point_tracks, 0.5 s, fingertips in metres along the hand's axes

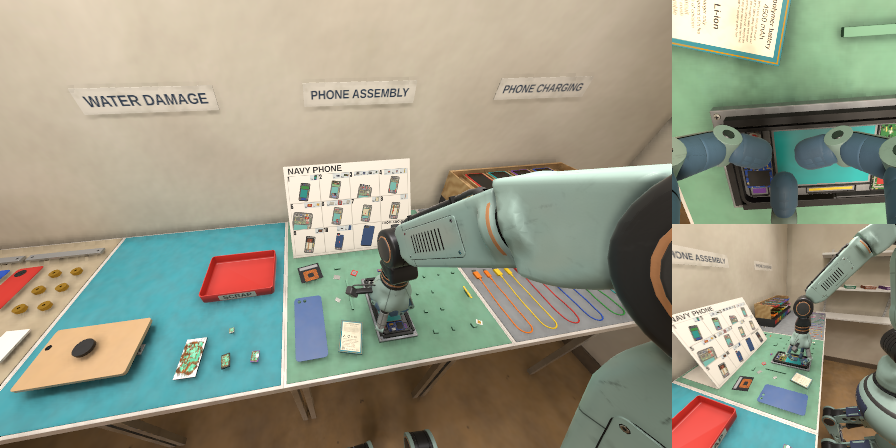R 124 233 573, 1 77 64, 43 -58 69, 18, tips 0 -17 132, 14 8 132, -14 8 132. Base. Camera 576, 0 -77 -64
0: (390.8, 286.4, 0.496)
1: (381.6, 320.5, 0.560)
2: (385.6, 307.8, 0.586)
3 thumb: (0.000, -0.017, 0.132)
4 index: (0.014, 0.008, 0.132)
5 middle: (-0.014, 0.008, 0.132)
base: (0.000, 0.000, 0.000)

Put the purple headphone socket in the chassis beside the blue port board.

0: (385.1, 254.1, 0.570)
1: (376.8, 285.8, 0.639)
2: (384.9, 277.2, 0.659)
3 thumb: (0.000, -0.018, 0.132)
4 index: (0.015, 0.009, 0.132)
5 middle: (-0.015, 0.009, 0.132)
